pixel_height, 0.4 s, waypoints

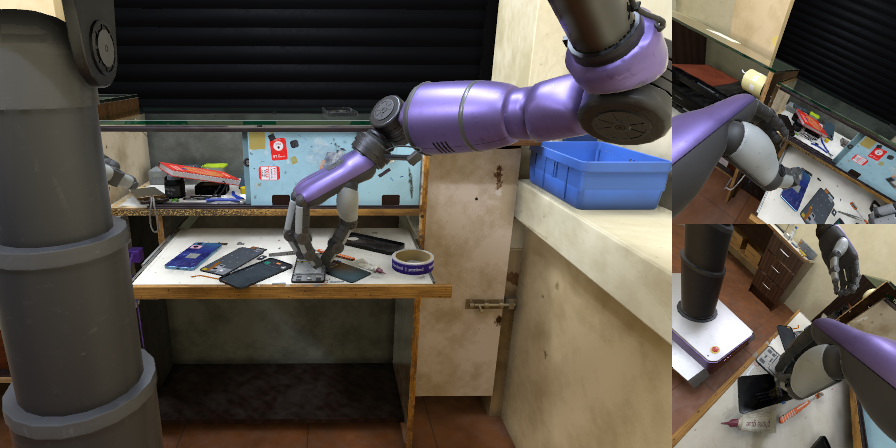R -29 403 1007, -5 100 -1, -98 -5 -19, 0, tips 27 74 213, 36 97 217, 7 102 217, -22 103 213, -49 106 191. L -452 213 985, 64 51 58, 65 5 -76, 86, tips 26 -26 218, 37 -138 219, 7 -138 219, -22 -139 213, -48 -143 191. Camera 434, 0 31 95, 100 0 0

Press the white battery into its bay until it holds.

R321255035500500500531t499477504i501517502m500513501r500514500l500513500 L114173221500500500501t500500500i500500500m500500500r500500500l500501500
